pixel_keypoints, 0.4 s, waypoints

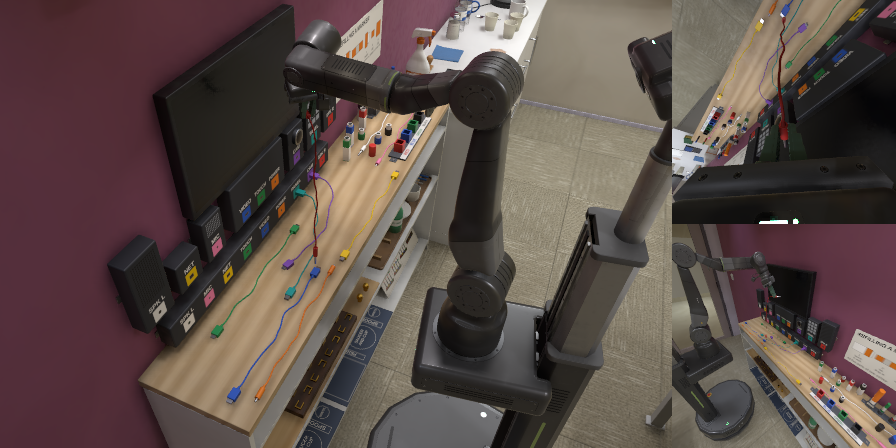R -68 -265 1292, -14 41 90, -94 23 -26, 11. Base. Camera 1113, 0 -74 -67

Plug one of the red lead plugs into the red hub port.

R503289610500331600492333603
